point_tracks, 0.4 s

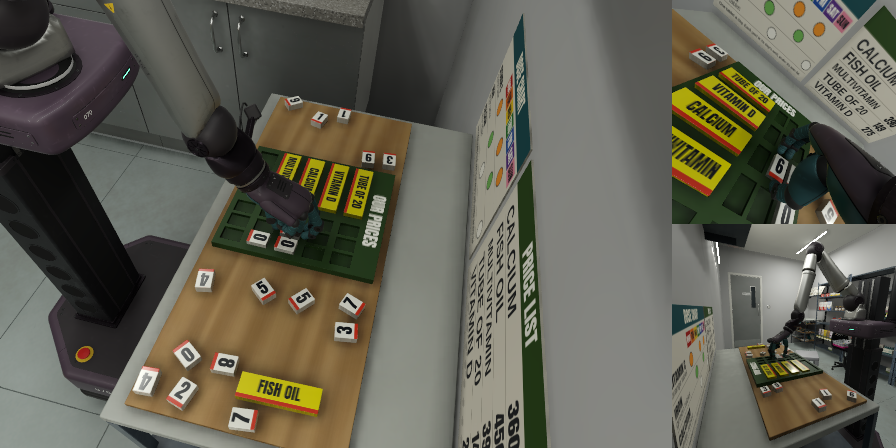R -80 5 796, -7 61 79, 98 20 -6, 39, tips 15 20 124, 24 74 125, 7 74 125, -10 41 59, -22 41 52. Base. Camera 682, 7 -61 -79
0: (289.8, 179.9, 0.701)
1: (274.3, 222.6, 0.798)
2: (306.5, 229.3, 0.794)
3: (0.015, 0.020, 0.124)
4: (0.024, 0.074, 0.125)
5: (0.007, 0.074, 0.125)
6: (-0.010, 0.041, 0.059)
7: (-0.022, 0.041, 0.052)
base: (0.000, 0.000, 0.000)

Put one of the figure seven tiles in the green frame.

0: (289.8, 173.0, 0.688)
1: (273.7, 217.1, 0.785)
2: (306.9, 224.0, 0.781)
3: (0.015, 0.019, 0.124)
4: (0.024, 0.075, 0.125)
6: (-0.010, 0.040, 0.066)
7: (-0.021, 0.039, 0.058)
